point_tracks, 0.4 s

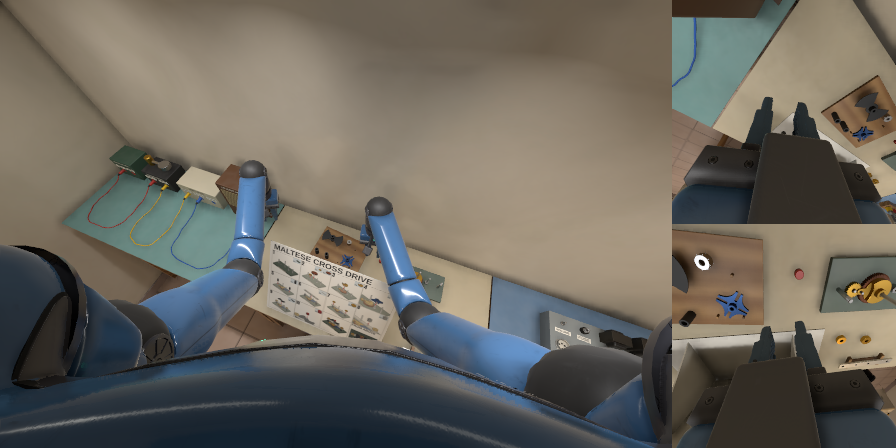R 133 101 882, 4 64 77, 98 13 -16, 28. L -244 -29 914, 0 55 84, 99 -11 7, 29. Base. Camera 941, 0 -51 -86
0: (374.7, 230.5, 0.790)
1: (365.2, 250.1, 0.886)
2: (378.7, 252.2, 0.878)
10: (261.2, 194.5, 0.814)
11: (275.9, 214.6, 0.916)
12: (262.6, 216.0, 0.912)
base: (0.000, 0.000, 0.000)

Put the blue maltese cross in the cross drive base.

0: (351.2, 233.9, 0.844)
1: (344.2, 253.9, 0.934)
2: (356.9, 253.1, 0.934)
10: (261.2, 194.5, 0.814)
11: (275.9, 214.6, 0.916)
12: (262.6, 216.0, 0.913)
